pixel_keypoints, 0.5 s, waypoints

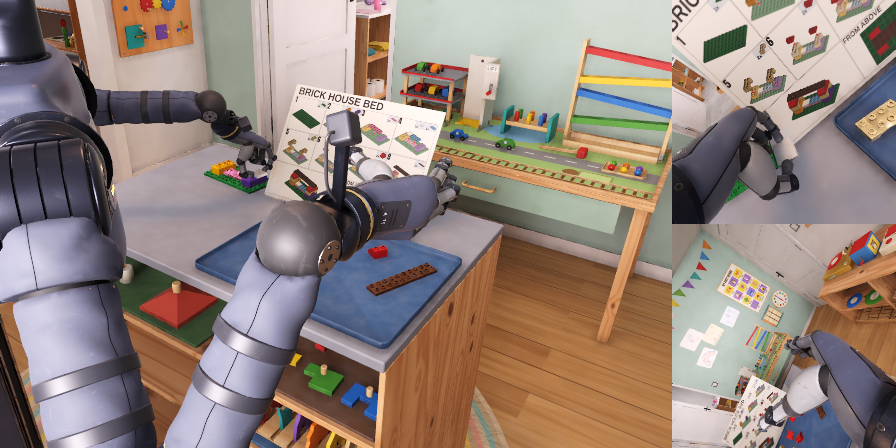R 72 -75 666, 0 -50 87, 98 18 10, 96, tips 15 -12 123, 21 106 124, 4 106 125, -13 107 122, -28 104 102. L -195 -120 1415, 2 90 44, -70 33 -63, 16, tips 17 -25 107, 17 -67 107, 6 -45 62, -10 -43 56, -22 -41 51. Base. Camera 1421, 2 -88 -47

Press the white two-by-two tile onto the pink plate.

R572475500512389500607417500 L393339595395404594401401587t500489495i502511495m500501501r500500500l501501501 B500500500
